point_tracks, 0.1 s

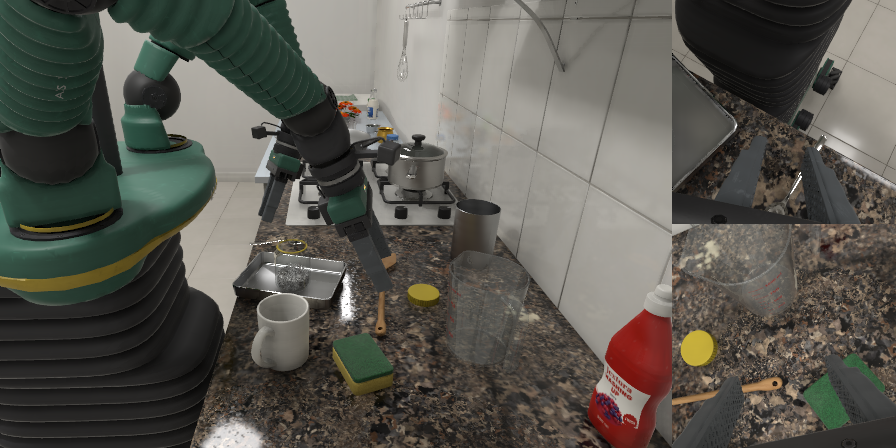R 70 64 687, 41 82 41, -8 48 -87, 76. L -160 -23 1037, -34 93 16, -32 -27 91, 34. Base. Camera 496, 1 -91 -41
0: (350.2, 198.7, 0.638)
1: (380.8, 248.0, 0.729)
2: (381.5, 283.5, 0.645)
10: (281.8, 163.6, 1.018)
11: (263.2, 210.2, 1.062)
12: (267.4, 216.1, 1.013)
base: (0.000, 0.000, 0.000)

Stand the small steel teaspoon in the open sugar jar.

0: (350.2, 198.7, 0.638)
1: (380.8, 248.0, 0.729)
2: (381.4, 283.4, 0.645)
10: (282.2, 164.0, 1.016)
11: (263.5, 207.7, 1.072)
12: (263.8, 215.2, 1.022)
